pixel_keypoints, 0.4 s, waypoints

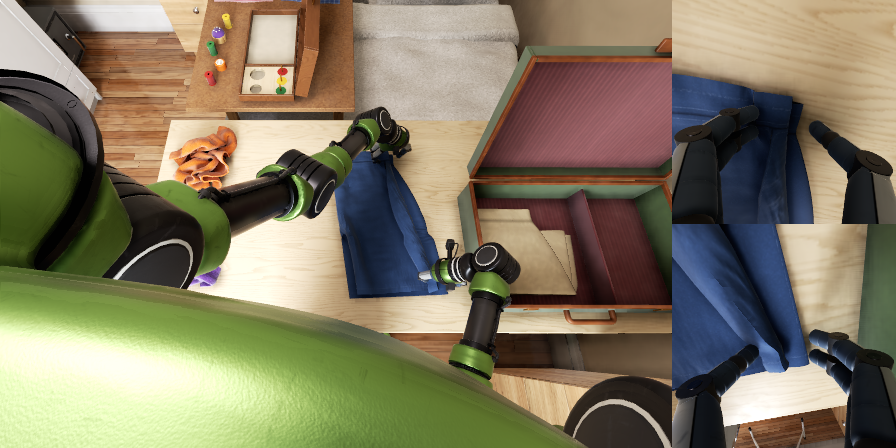R 291 157 908, 8 32 94, 100 3 -9, 53, tips 0 -36 146, 12 34 147, -12 34 147. L 172 -222 1053, 2 21 98, 99 -14 1, 53, tips 0 35 145, 12 -34 147, -12 -35 147. Base. Head 22 69. Camera 939, 0 -36 -93

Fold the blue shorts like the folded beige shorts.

R621568502596579504626579499t500499500i500500500 L565373498574394495549401501t500500500i500499500m500501500 B500500500 E500500
